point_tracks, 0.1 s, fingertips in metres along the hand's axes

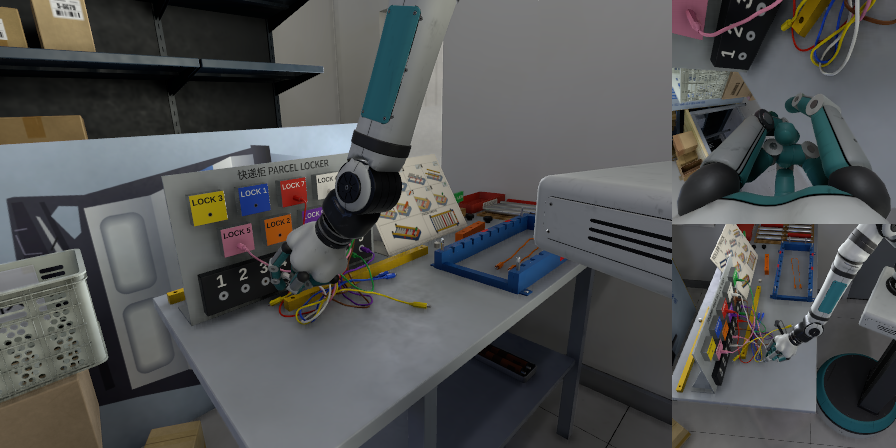R -80 110 614, -49 64 60, 25 76 -60, 25, tips 0 16 123, 15 -5 147, -15 -21 75, 12 -15 97, -15 -5 147. Base. Camera 386, -7 -96 -27
0: (321.5, 244.8, 0.542)
1: (287.7, 274.8, 0.627)
2: (292.1, 296.6, 0.600)
3 thumb: (0.000, 0.016, 0.123)
4 index: (0.015, -0.005, 0.147)
5 middle: (-0.015, -0.021, 0.075)
6 ring: (0.012, -0.015, 0.097)
7 little: (-0.015, -0.005, 0.147)
base: (0.000, 0.000, 0.000)

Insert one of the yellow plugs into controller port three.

0: (324.3, 240.2, 0.553)
1: (293.3, 267.7, 0.645)
2: (291.6, 291.3, 0.609)
3 thumb: (0.000, 0.028, 0.102)
4 index: (0.016, -0.005, 0.147)
5 middle: (-0.013, -0.018, 0.090)
6 ring: (0.012, -0.017, 0.093)
